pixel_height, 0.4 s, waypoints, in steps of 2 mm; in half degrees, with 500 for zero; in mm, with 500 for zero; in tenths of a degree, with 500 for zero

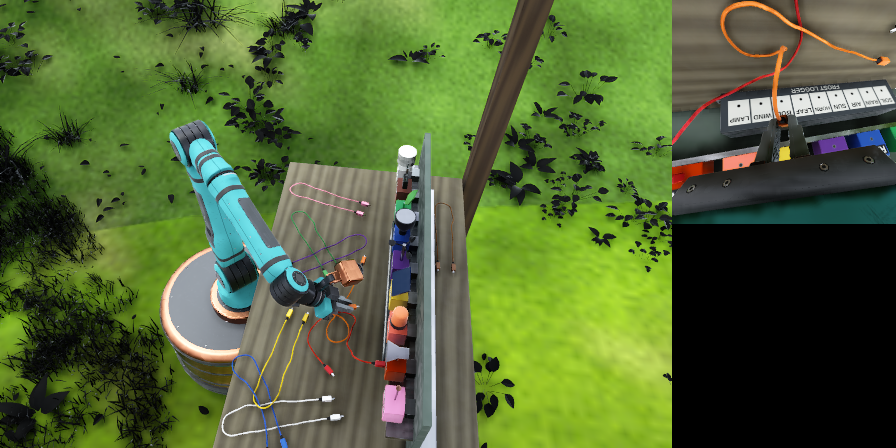R 54 1246 709, 73 67 13, -16 -1 99, 13. Base. Camera 2198, 1 77 64, 100 -2 0

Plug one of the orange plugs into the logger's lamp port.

R350335455500531493487
